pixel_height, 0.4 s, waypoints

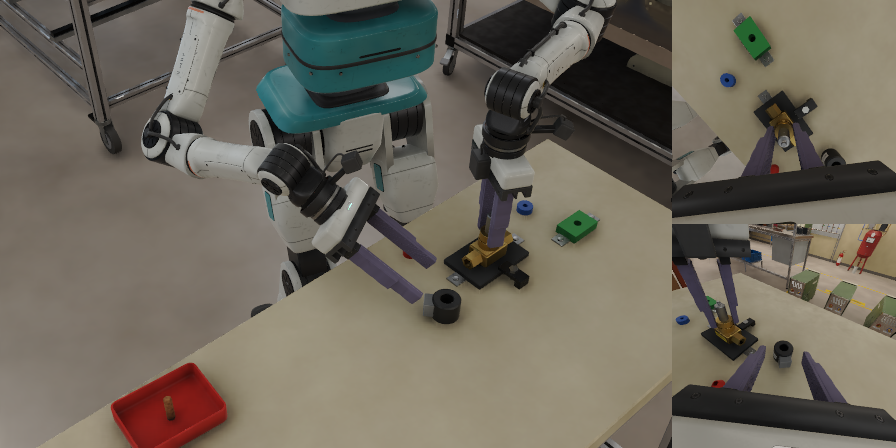R 125 936 918, 77 57 -28, -34 0 -94, 67. L 246 938 1021, 0 100 0, 22 0 -97, 33. Base. Camera 1004, 0 67 74, 100 0 0

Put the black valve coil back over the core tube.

R418275067 L490229066500567500489 B500500500
